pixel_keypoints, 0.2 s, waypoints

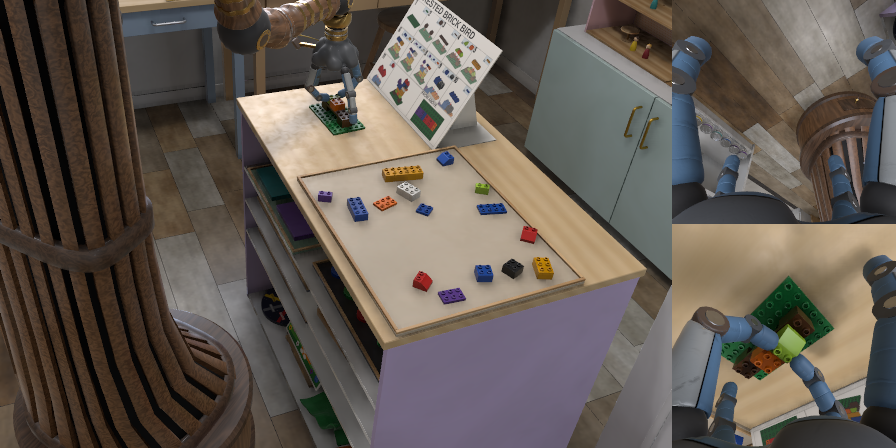R -7 -342 1969, -4 79 62, 89 -25 38, 26, tips 0 -22 162, 116 0 177, 1 23 161, -115 0 177. L -735 -250 2090, -5 78 62, 86 -28 43, 195, tips 0 110 179, 110 0 179, 0 -110 179, -110 0 179. Base. Camera 1787, 5 -78 -62

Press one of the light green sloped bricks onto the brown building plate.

R497255502491317503501314501t501515489i500500500m496479485r500500500 L241316500284358500210384500 B500500500
